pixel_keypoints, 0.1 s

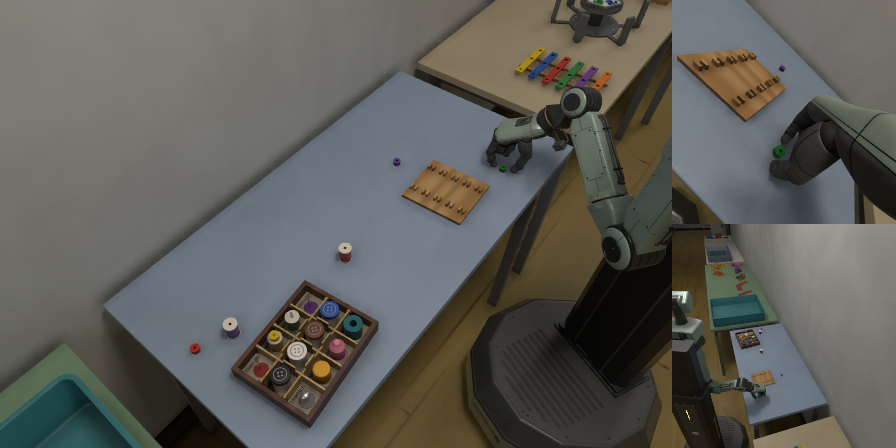R 452 -159 1417, 3 64 77, -89 -33 31, 19, tips 20 29 148, 20 83 150, 8 52 89, -13 49 80. Base. Camera 1025, -4 -64 -77

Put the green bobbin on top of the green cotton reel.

R676359501671413502660408500t500504500i501496500m500500500r500500499 B500500500
